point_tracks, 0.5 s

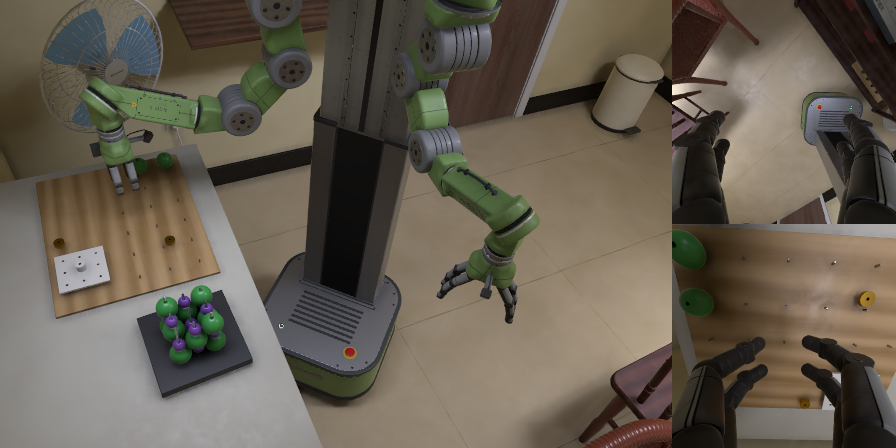R -530 -105 1465, -8 67 73, 47 68 -57, 40, tips 18 -28 147, 18 28 147, -18 28 147, -18 -28 147. L 300 161 1249, -8 67 74, -93 -32 19, 126, tips 18 74 147, 18 -74 147, -18 -74 147, -18 74 147. Base. Camera 1993, 8 -67 -74
0: (113.5, 143.8, 1.377)
1: (120.1, 173.4, 1.482)
2: (126.3, 188.6, 1.448)
3: (0.018, -0.028, 0.147)
4: (0.018, 0.028, 0.147)
5: (-0.018, 0.028, 0.147)
6: (-0.018, -0.028, 0.147)
10: (491.6, 263.7, 1.160)
11: (442.9, 286.6, 1.263)
12: (509.5, 310.5, 1.235)
13: (0.018, 0.074, 0.147)
14: (0.018, -0.074, 0.147)
15: (-0.018, -0.074, 0.147)
16: (-0.018, 0.074, 0.147)
base: (0.000, 0.000, 0.000)

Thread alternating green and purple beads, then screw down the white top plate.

0: (123.5, 117.4, 1.481)
1: (128.9, 146.5, 1.587)
2: (134.8, 160.2, 1.553)
10: (491.4, 263.5, 1.160)
11: (442.9, 286.5, 1.263)
12: (509.5, 310.3, 1.235)
